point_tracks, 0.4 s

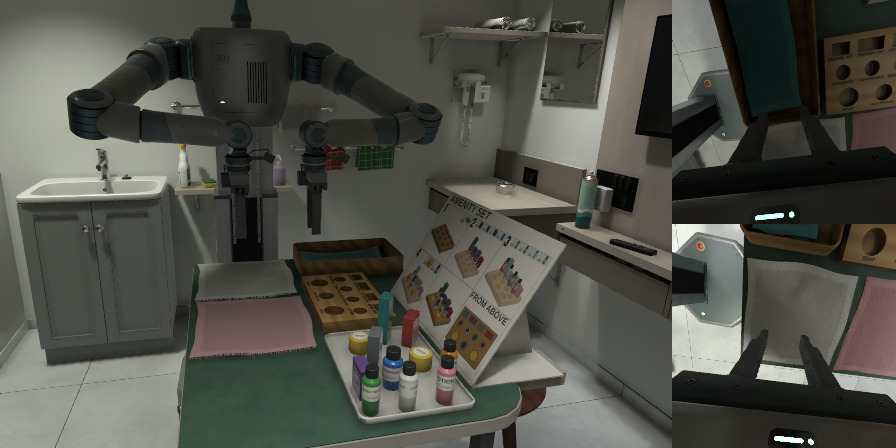R -258 18 1320, -1 96 28, 24 27 -93, 53. L -62 8 1368, -2 96 29, 24 28 -93, 52. Base. Camera 525, 2 -96 -28
0: (238.1, 186.0, 1.286)
1: (239.2, 225.7, 1.354)
2: (240.7, 233.4, 1.286)
10: (313.1, 183.9, 1.333)
11: (315.5, 229.6, 1.334)
12: (310.4, 222.2, 1.401)
base: (0.000, 0.000, 0.000)

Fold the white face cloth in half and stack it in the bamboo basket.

0: (206.5, 188.5, 1.251)
1: (209.3, 229.1, 1.319)
2: (209.0, 237.2, 1.251)
10: (284.6, 186.2, 1.297)
11: (286.9, 233.2, 1.296)
12: (283.4, 225.6, 1.364)
